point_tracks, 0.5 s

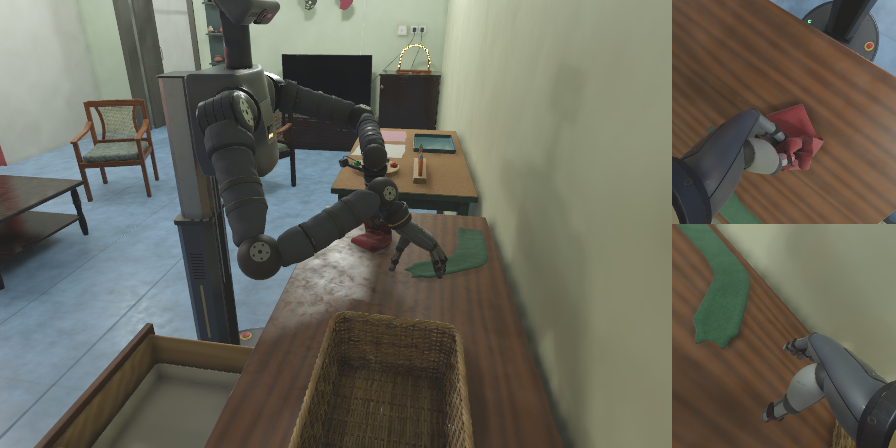R 198 111 1056, -6 92 38, 100 6 1, 96, tips 15 -10 123, 21 103 125, 4 104 125, -12 102 122, -27 101 104. L 122 -18 1341, 32 42 85, 35 -88 31, 3, tips 15 -37 125, 21 -55 126, 4 -55 125, -13 -48 122, -28 -50 109. Base. Camera 1445, 0 -90 -43
0: (421.1, 222.9, 1.011)
1: (391.1, 265.9, 1.055)
2: (437.4, 268.8, 1.057)
3: (0.015, -0.010, 0.123)
4: (0.021, 0.103, 0.125)
5: (0.004, 0.104, 0.125)
6: (-0.012, 0.102, 0.122)
7: (-0.027, 0.101, 0.104)
10: (363.5, 199.4, 1.239)
11: (374.6, 214.0, 1.344)
12: (372.3, 220.4, 1.337)
13: (0.015, -0.037, 0.125)
14: (0.021, -0.055, 0.126)
15: (0.004, -0.055, 0.125)
16: (-0.013, -0.048, 0.122)
17: (-0.028, -0.050, 0.109)
base: (0.000, 0.000, 0.000)

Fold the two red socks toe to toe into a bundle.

0: (421.1, 222.4, 1.012)
1: (391.2, 265.4, 1.056)
2: (437.5, 268.3, 1.057)
3: (0.015, -0.012, 0.123)
4: (0.021, 0.106, 0.124)
5: (0.004, 0.106, 0.125)
6: (-0.012, 0.107, 0.121)
7: (-0.028, 0.104, 0.102)
10: (353.2, 224.9, 1.224)
11: (369.0, 230.1, 1.330)
12: (367.1, 236.1, 1.328)
13: (0.016, -0.055, 0.119)
14: (0.020, -0.045, 0.122)
15: (0.004, -0.051, 0.124)
